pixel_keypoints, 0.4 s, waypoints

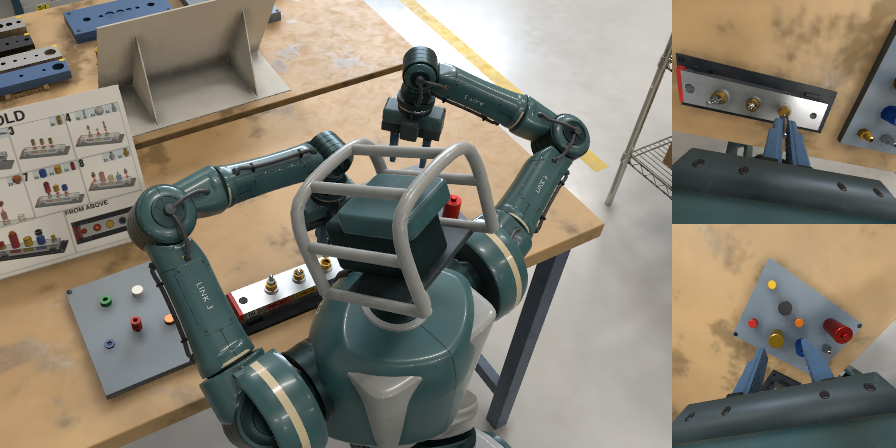R 142 -130 1520, -3 70 72, 96 22 -17, 48. L -18 33 1403, -4 70 72, 87 -33 36, 7. Base. Camera 1138, 3 -70 -72

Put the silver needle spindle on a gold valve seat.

R577327500 L491456501495524501485530502 B500500500
